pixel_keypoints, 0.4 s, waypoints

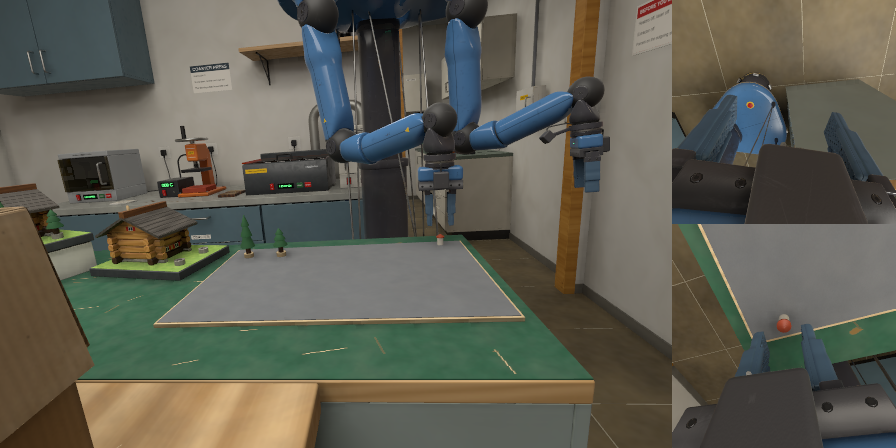R 243 -10 832, 7 97 23, -98 3 20, 36. L 633 -99 903, 13 98 17, -37 21 -91, 94. Base. Camera 271, -7 -97 -23

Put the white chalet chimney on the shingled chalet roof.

R602442511611517513593518509 L747368500 B500500500
